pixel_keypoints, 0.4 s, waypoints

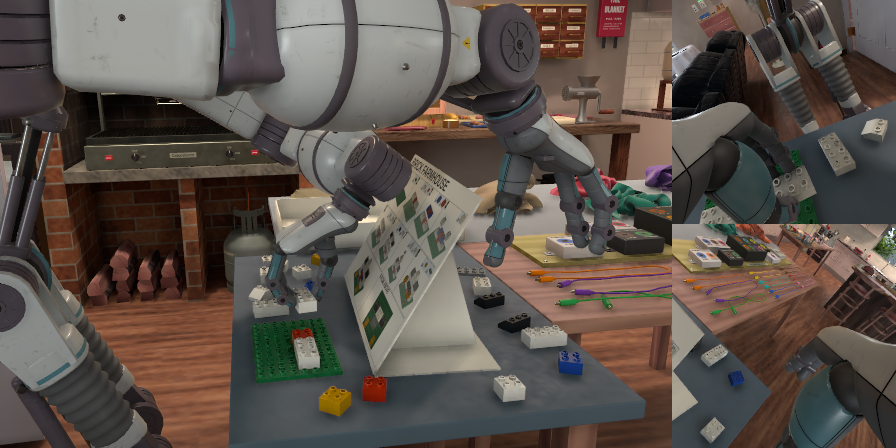R 248 25 714, 2 97 26, 91 -12 39, 119, tips 21 -14 152, 30 130 154, 6 130 155. L -57 118 1021, -3 92 39, 96 -8 28, 26, tips 21 -34 153, 34 -80 155, 8 -80 154. Base. Camera 1224, -2 -97 -26

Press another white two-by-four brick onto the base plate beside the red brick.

R712381501658541500747518502t500500500i500500500 L462533480472628478453630485t503473491i498515496m500512495 B500500500
